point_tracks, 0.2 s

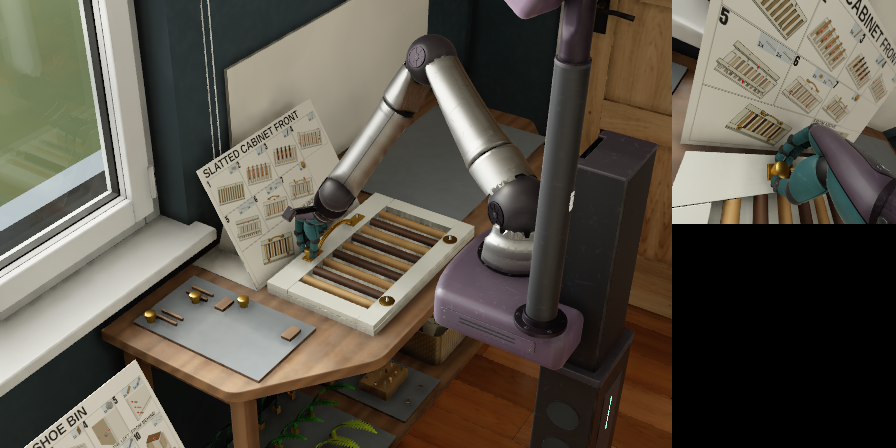R -61 57 2323, 0 84 55, -45 -49 75, 18, tips 15 28 125, 23 61 125, 6 62 125, -10 43 56, -22 42 51. Base. Camera 1382, -1 -83 -55
0: (307.1, 203.5, 2.257)
1: (311.6, 252.5, 2.309)
2: (304.4, 244.1, 2.337)
3: (0.015, 0.028, 0.125)
4: (0.023, 0.061, 0.125)
5: (0.006, 0.062, 0.125)
6: (-0.010, 0.043, 0.056)
7: (-0.022, 0.042, 0.051)
base: (0.000, 0.000, 0.000)

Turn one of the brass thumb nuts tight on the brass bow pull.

0: (307.1, 203.6, 2.256)
1: (307.5, 251.0, 2.313)
2: (309.4, 245.2, 2.332)
3: (0.016, 0.040, 0.122)
4: (0.023, 0.057, 0.124)
5: (0.006, 0.056, 0.123)
6: (-0.011, 0.043, 0.055)
